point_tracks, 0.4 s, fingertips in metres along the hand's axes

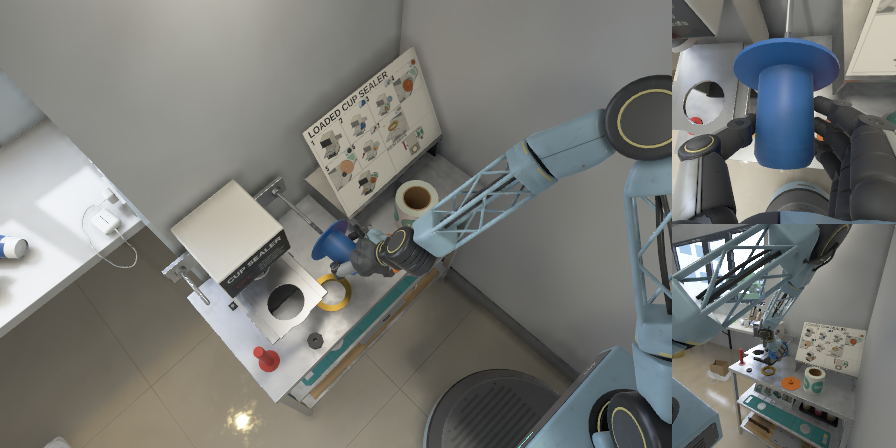R 32 84 1173, -44 10 89, 71 -57 42, 65, tips 0 -43 175, 30 44 178, 0 45 178, -30 38 177. Base. Camera 1281, -7 -45 -89
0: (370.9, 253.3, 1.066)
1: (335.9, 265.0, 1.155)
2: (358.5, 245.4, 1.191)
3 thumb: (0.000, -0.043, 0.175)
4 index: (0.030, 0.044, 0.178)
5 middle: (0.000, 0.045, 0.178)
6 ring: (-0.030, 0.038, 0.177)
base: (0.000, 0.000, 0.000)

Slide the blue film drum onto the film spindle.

0: (370.1, 252.9, 1.068)
1: (336.5, 262.8, 1.158)
2: (355.4, 247.2, 1.189)
3 thumb: (0.000, -0.005, 0.163)
4 index: (0.030, 0.020, 0.173)
5 middle: (0.000, 0.019, 0.173)
6 ring: (-0.030, 0.021, 0.173)
